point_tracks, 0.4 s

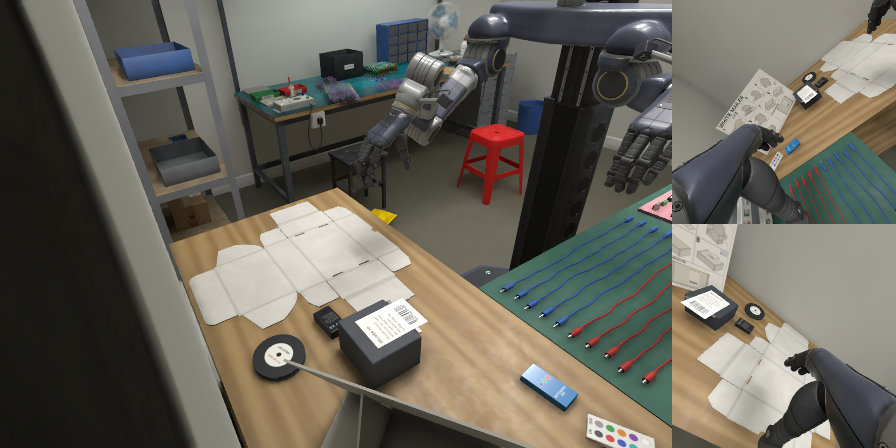R 123 -124 938, 7 84 54, -87 32 -38, 96, tips 15 -12 123, 21 106 124, 4 106 125, -13 107 122, -28 104 102. L 505 -88 664, 7 84 54, 87 -32 38, 96, tips 15 12 123, 21 -106 124, 4 -106 125, -13 -107 122, -28 -104 102. Base. Camera 637, -7 -84 -54
0: (386.3, 121.7, 0.873)
1: (405.9, 164.5, 0.960)
2: (365.9, 177.5, 0.916)
3: (0.015, -0.012, 0.123)
4: (0.021, 0.106, 0.124)
5: (0.004, 0.106, 0.125)
6: (-0.013, 0.107, 0.122)
7: (-0.028, 0.104, 0.102)
10: (661.1, 99.2, 0.599)
11: (653.9, 162.1, 0.685)
12: (613.6, 180.4, 0.642)
13: (0.015, 0.012, 0.123)
14: (0.021, -0.106, 0.124)
15: (0.004, -0.106, 0.125)
16: (-0.013, -0.107, 0.122)
17: (-0.028, -0.104, 0.102)
base: (0.000, 0.000, 0.000)

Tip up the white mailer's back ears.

0: (384.9, 122.4, 0.874)
1: (404.7, 165.1, 0.961)
2: (364.7, 178.2, 0.917)
10: (658.7, 99.7, 0.599)
11: (652.0, 162.4, 0.686)
12: (611.6, 180.9, 0.642)
base: (0.058, -0.024, 0.006)
